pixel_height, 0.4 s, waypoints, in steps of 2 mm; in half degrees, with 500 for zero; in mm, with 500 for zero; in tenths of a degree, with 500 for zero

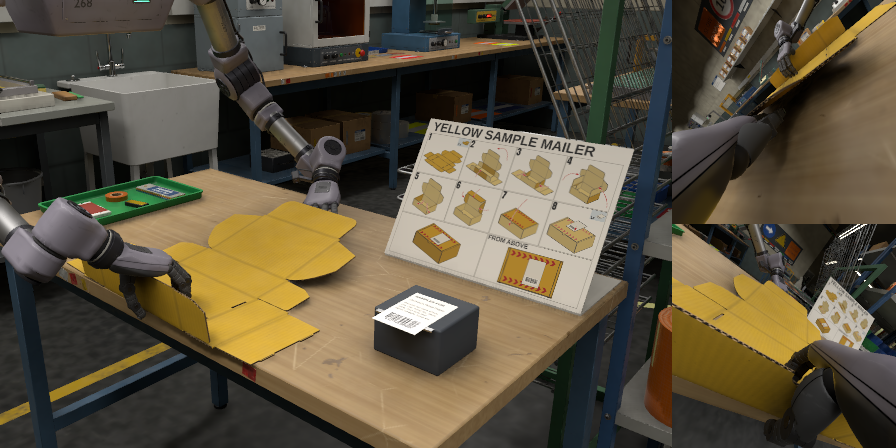R -305 531 1083, 15 98 10, 81 -18 57, 51, tips 15 14 124, 24 80 125, 5 80 124, -14 79 121, -35 80 109. L -42 559 1466, 5 96 -28, 20 26 95, 29, tips 56 -104 74, 30 -143 97, 5 -153 102, -20 -145 97, -44 -122 86. Base. Camera 1342, 0 33 94, 100 0 0

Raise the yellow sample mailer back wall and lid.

R157307401499500502501t500499499i500501501m500499502r500500500l500499500 L315239391500500500500t500500500i500501501m500500500r500500500l500500500 B500500500
